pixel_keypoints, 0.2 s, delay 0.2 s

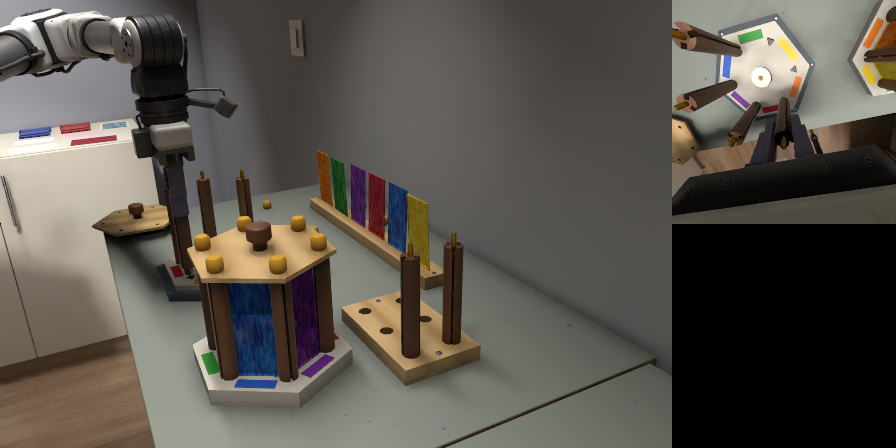R -226 -28 820, 5 93 35, 42 30 -86, 20. Base. Camera 388, -5 -93 -35

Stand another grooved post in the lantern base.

R331351501342470496345479506 B500500500
